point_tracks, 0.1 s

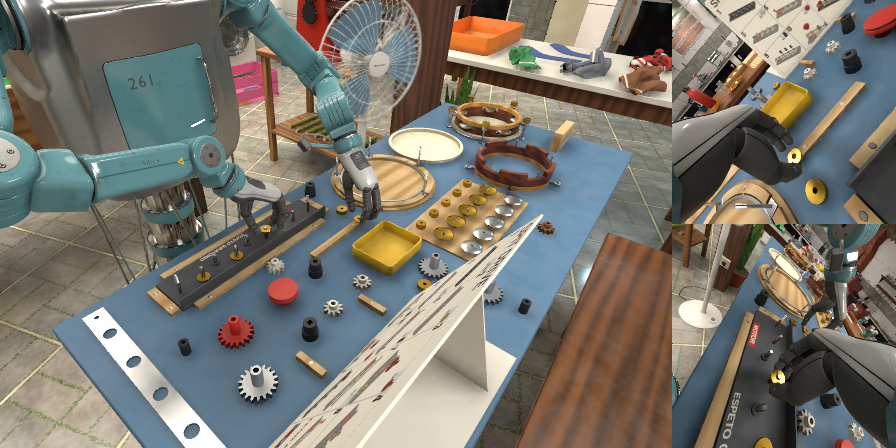R -149 7 853, -2 80 60, 89 -26 37, 17, tips 15 32 124, 23 64 125, 6 62 125. L 52 -28 914, -1 80 61, -64 -47 60, 29, tips 15 -25 125, 24 -69 125, 7 -69 125. Base. Camera 560, 1 -80 -60
0: (258.3, 176.9, 0.780)
1: (255.4, 228.8, 0.846)
2: (272.2, 224.2, 0.859)
3: (0.015, 0.032, 0.124)
4: (0.023, 0.064, 0.125)
5: (0.006, 0.062, 0.125)
10: (360.7, 163.1, 0.841)
11: (350.7, 205.5, 0.929)
12: (365.5, 215.4, 0.899)
13: (0.015, -0.025, 0.125)
14: (0.024, -0.069, 0.125)
15: (0.007, -0.069, 0.125)
base: (0.000, 0.000, 0.000)

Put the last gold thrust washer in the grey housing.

0: (258.4, 178.7, 0.782)
1: (259.1, 229.4, 0.851)
2: (269.0, 226.6, 0.859)
3: (0.016, 0.045, 0.120)
4: (0.023, 0.056, 0.123)
5: (0.006, 0.056, 0.123)
10: (360.3, 165.4, 0.845)
11: (350.4, 207.4, 0.932)
12: (365.1, 217.3, 0.902)
